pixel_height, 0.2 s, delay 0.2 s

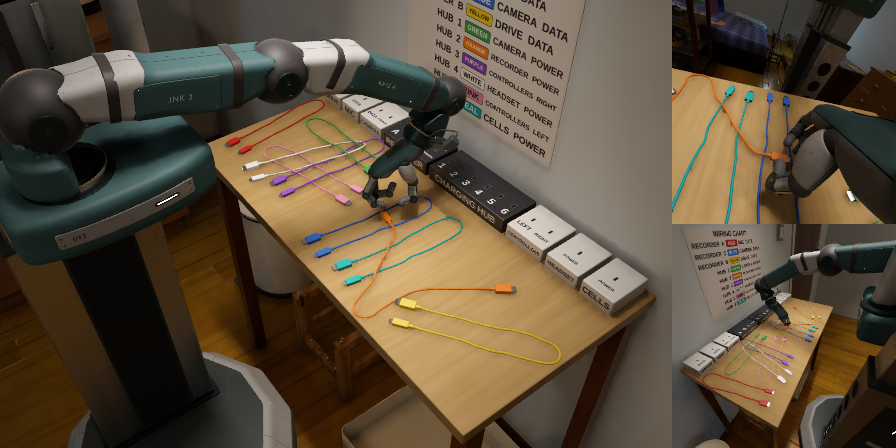R 67 865 966, 5 95 -30, -100 3 -8, 12, tips 17 27 107, 17 66 108, 6 43 74. Base. Camera 897, -3 68 73, 100 5 0

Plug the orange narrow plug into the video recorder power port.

R391208031491525478496t500504498i501494498m500500499 B500500500
